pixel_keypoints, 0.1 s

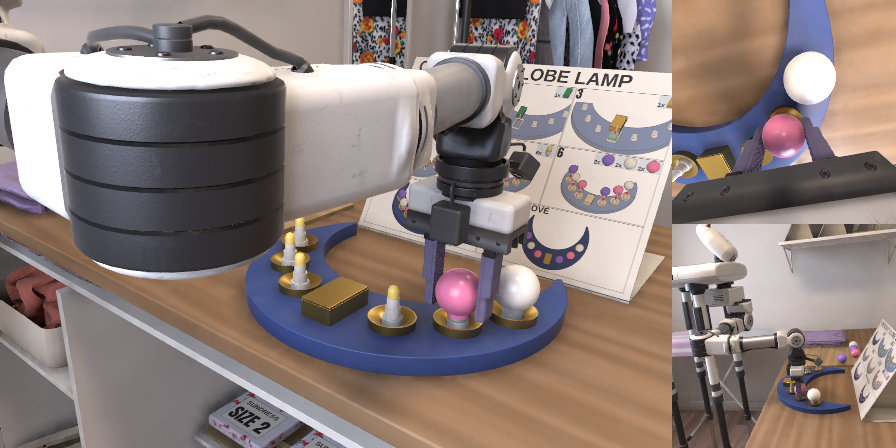R 128 79 620, -2 94 35, 77 23 -59, 48. Base. Camera 337, 1 -94 -34

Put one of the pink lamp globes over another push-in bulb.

R631449501587595506655630495 B500500500
